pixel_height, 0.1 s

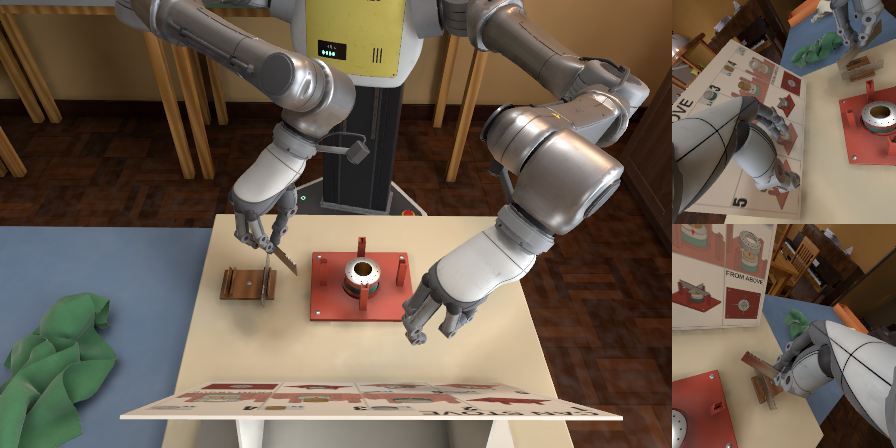R -92 549 479, -2 100 -2, -77 -3 -64, 0, tips 17 42 133, 25 56 135, 7 57 134, -11 47 61. L 148 532 338, -1 100 -1, 87 1 49, 69, tips 12 -8 134, 26 -93 135, 7 -93 135, -11 -43 72. Camera 667, 1 73 68, 100 -2 0

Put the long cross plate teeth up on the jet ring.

R286238121499482500500t500509497i499495498m499497499r500500500 L443315135500500500501t500500500i499500500m500500500r500500500
